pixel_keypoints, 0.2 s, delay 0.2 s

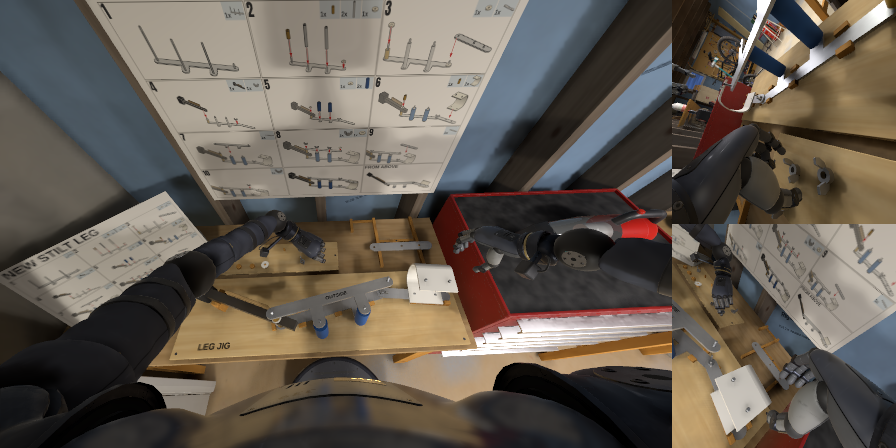R 347 90 588, -9 60 79, -46 -73 50, 48, tips 15 15 124, 21 78 126, 4 78 125, -12 79 122, -28 81 110. L -75 119 851, 23 35 91, -80 -46 38, 34, tips 15 -13 125, 15 -81 126, 6 -43 74, -10 -40 66, -22 -39 59. Base. Camera 777, 0 -59 -80

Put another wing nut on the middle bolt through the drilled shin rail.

R660510500639563503622536497i500500500m500499500l500500500 L468533500476541497483549503t500489500i500510500m500500500r500500500l500500500 B500500500
